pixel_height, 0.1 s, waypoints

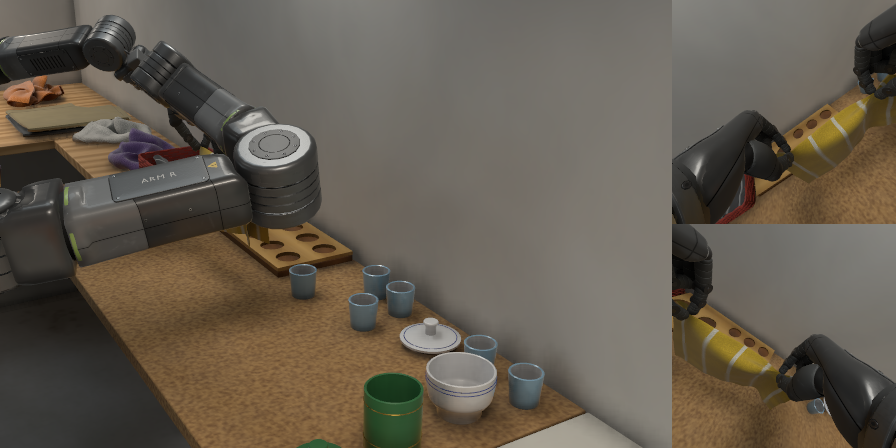R -149 403 1295, 6 98 17, 81 -15 56, 0, tips 15 45 122, 16 60 124, 7 45 63, -10 43 56, -22 42 51. L -236 396 1444, 18 98 -3, -90 15 -41, 0, tips 17 -40 122, 17 -54 123, 7 -45 63, -10 -43 56, -22 -42 51. Base. Camera 602, 0 35 94, 100 0 0

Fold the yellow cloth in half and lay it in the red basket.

R234163202498500503501t502509496i502489496m500500500r500500500l501499501 L194135209498500504500t500489496i502511496m500501501r500500500l500500500 B500499500
